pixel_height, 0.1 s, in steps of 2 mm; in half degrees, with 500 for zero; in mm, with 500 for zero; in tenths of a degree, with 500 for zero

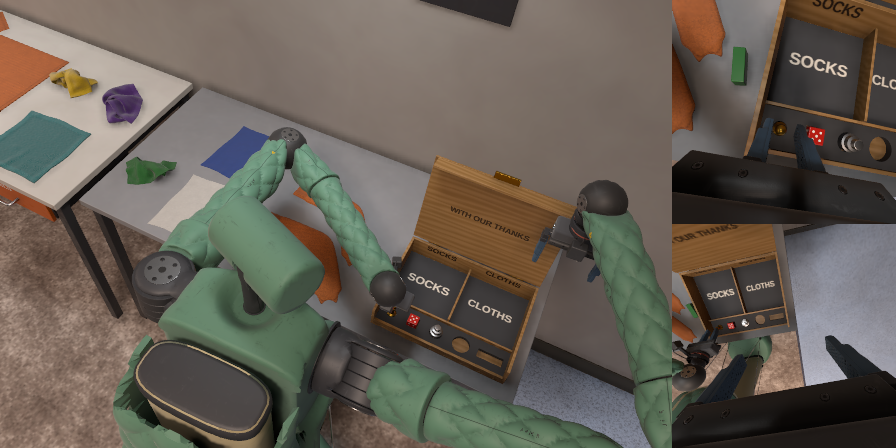R 537 1001 710, 0 100 0, 91 0 -42, 110. L 218 1364 837, 21 89 41, 89 0 -46, 30. Base. Camera 2258, 3 78 63, 100 -4 0

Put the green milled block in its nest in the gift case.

R563265628500500500500 L393287465496498502505 B500500500
